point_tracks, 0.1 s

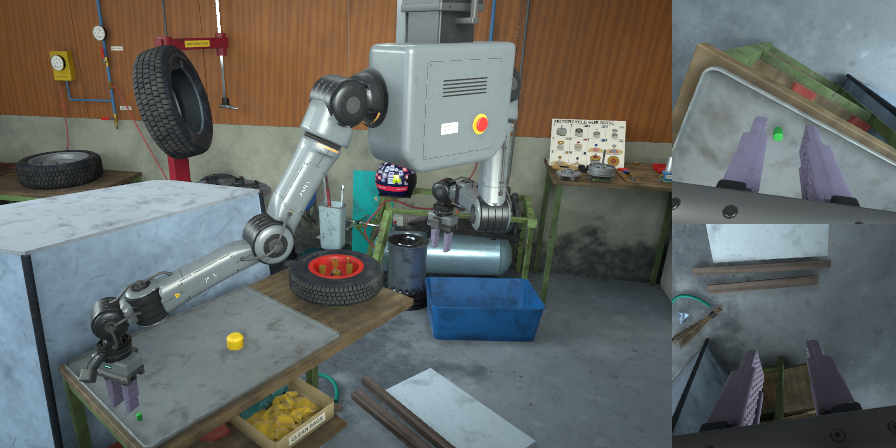R 367 78 1844, 0 93 36, 68 26 -69, 40. L -459 386 1143, 0 93 36, -92 -14 38, 32. Base. Camera 837, -1 -94 -35
0: (442.1, 213.1, 1.801)
1: (432.8, 242.8, 1.865)
2: (446.9, 247.8, 1.823)
10: (115.3, 353.9, 1.100)
11: (114.6, 397.5, 1.153)
12: (132.8, 403.8, 1.133)
base: (0.000, 0.000, 0.000)

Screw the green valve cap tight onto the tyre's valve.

0: (442.1, 213.2, 1.801)
1: (432.8, 242.9, 1.865)
2: (446.8, 247.9, 1.823)
10: (119.4, 355.7, 1.111)
11: (118.6, 398.8, 1.164)
12: (136.6, 405.1, 1.144)
